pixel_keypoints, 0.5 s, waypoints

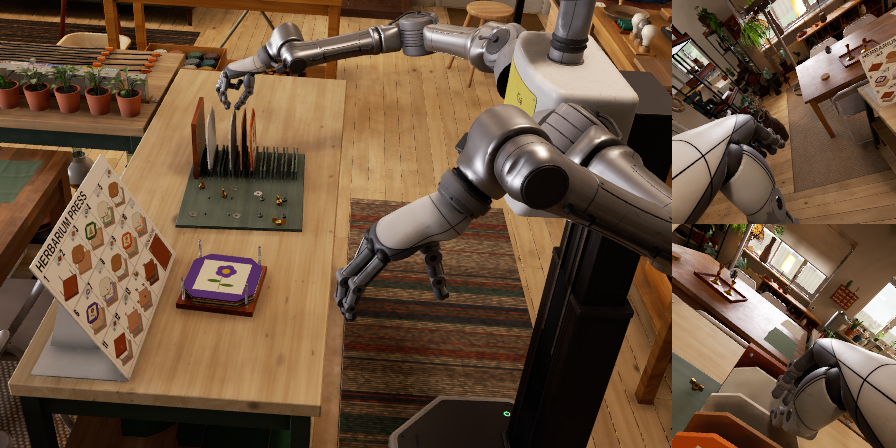R -280 -326 2097, -25 81 53, -97 -20 -15, 9, tips 17 38 134, 26 63 136, 7 64 135, -11 43 71. L 71 85 951, -5 83 56, 96 -10 25, 104, tips 9 10 133, 25 -112 135, 6 -113 135, -11 -113 131. Base. Camera 1107, 6 -83 -55

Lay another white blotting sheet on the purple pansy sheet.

R405277508402338508391334507t500501500i501501500m500501500r500500500 L566480500 B500500500
